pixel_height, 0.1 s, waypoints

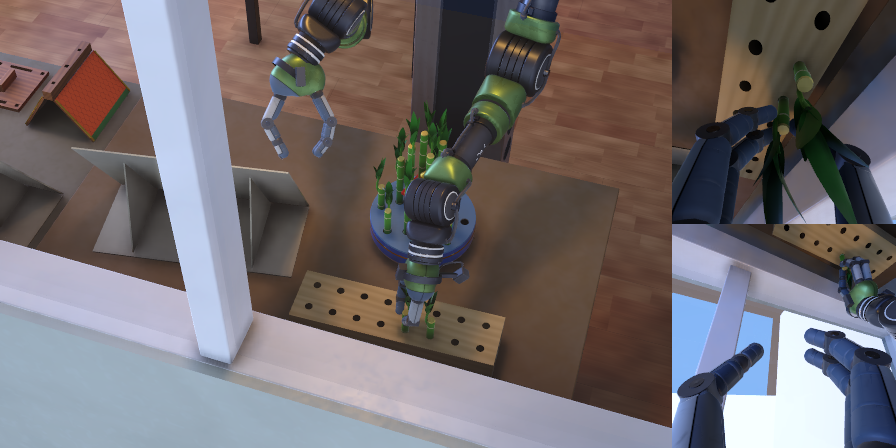R -81 1176 1168, 2 75 -66, 99 9 14, 41, tips 0 -29 146, 12 28 147, -12 28 147. L 99 1479 1048, -17 98 0, 1 0 -100, 9, tips 0 13 146, 12 -15 147, -12 -10 147. Base. Camera 1602, -1 76 65, 100 2 0

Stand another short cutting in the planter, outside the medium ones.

R300147426500500500501t500499500i500500500m500500500 L407294178500500500491t500497499i500503499m500501500 B500500500
